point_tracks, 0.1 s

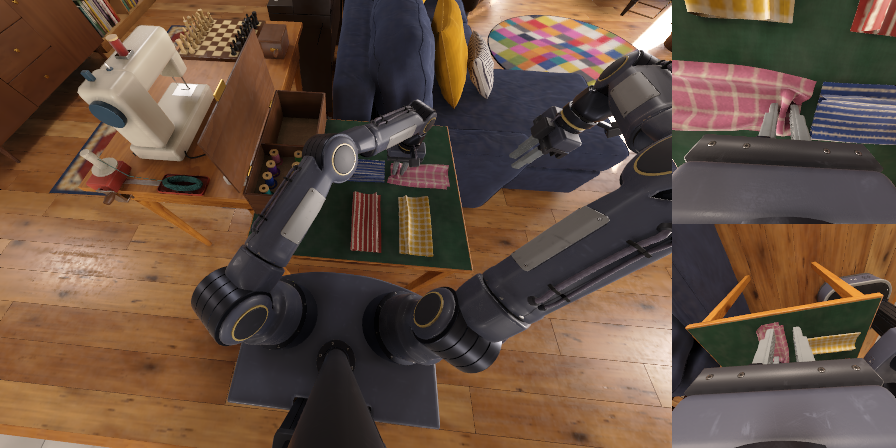R 492 -176 608, -20 39 90, -17 89 -43, 26. L 224 -190 804, 1 43 90, -100 -8 4, 17. Base. Head 6 64. Camera 656, 0 -43 -90
0: (566.1, 123.0, 0.500)
1: (514.9, 151.8, 0.618)
2: (517.8, 164.6, 0.598)
10: (406.8, 145.2, 0.695)
11: (392.2, 169.7, 0.804)
12: (402.5, 170.4, 0.803)
base: (0.000, 0.000, 0.000)
head: (0.101, 1.122)

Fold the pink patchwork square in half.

0: (566.1, 123.0, 0.501)
1: (514.8, 151.8, 0.618)
2: (517.8, 164.6, 0.598)
10: (406.4, 146.1, 0.698)
11: (392.7, 170.5, 0.806)
12: (401.1, 171.1, 0.805)
